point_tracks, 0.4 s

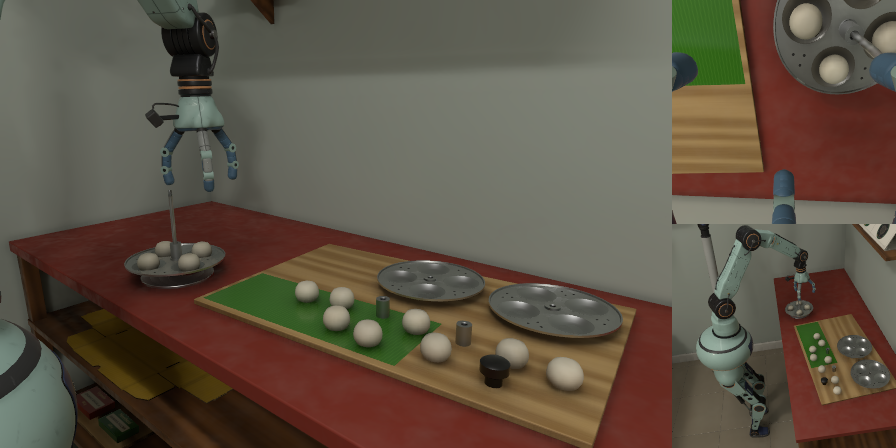R -249 -87 923, 2 96 26, -37 -24 90, 119, tips 0 -68 147, 59 34 147, -58 34 147. Base. Camera 362, -1 -97 -26
0: (196.6, 111.5, 0.891)
1: (208.0, 182.8, 0.860)
2: (198.2, 171.5, 0.986)
3: (0.000, -0.068, 0.147)
4: (0.059, 0.034, 0.147)
5: (-0.058, 0.034, 0.147)
base: (0.000, 0.000, 0.000)

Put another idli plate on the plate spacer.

0: (247.5, 121.9, 0.874)
1: (257.1, 193.7, 0.854)
2: (247.3, 183.2, 0.956)
3: (0.000, -0.058, 0.147)
4: (0.043, 0.025, 0.147)
5: (-0.042, 0.025, 0.147)
